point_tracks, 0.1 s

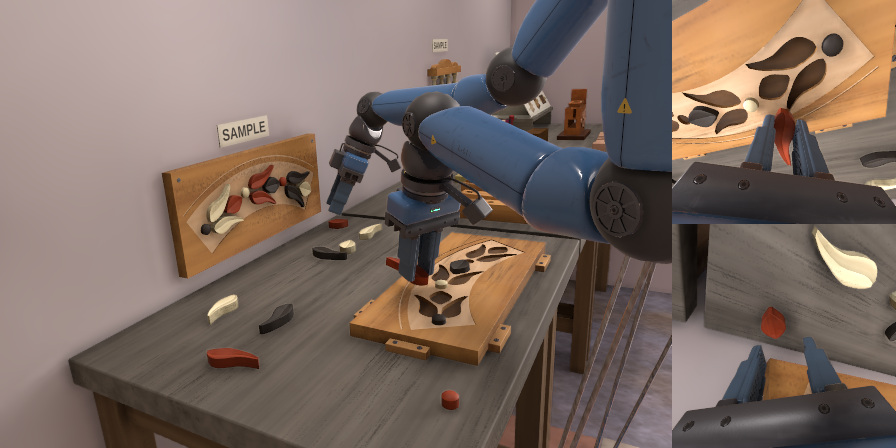R -2 -44 1186, -37 89 27, 9 32 -94, 46. L 120 64 789, -2 87 49, -87 22 -44, 24. Base. Camera 366, -7 -95 -30
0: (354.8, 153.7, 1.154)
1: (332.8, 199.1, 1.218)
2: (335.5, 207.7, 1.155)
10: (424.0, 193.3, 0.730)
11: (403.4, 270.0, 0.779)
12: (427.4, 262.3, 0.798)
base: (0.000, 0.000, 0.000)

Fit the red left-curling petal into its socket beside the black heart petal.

0: (354.0, 156.9, 1.166)
1: (332.9, 202.0, 1.229)
2: (333.9, 210.0, 1.166)
10: (426.2, 190.7, 0.741)
11: (413.7, 264.7, 0.795)
12: (425.6, 262.3, 0.801)
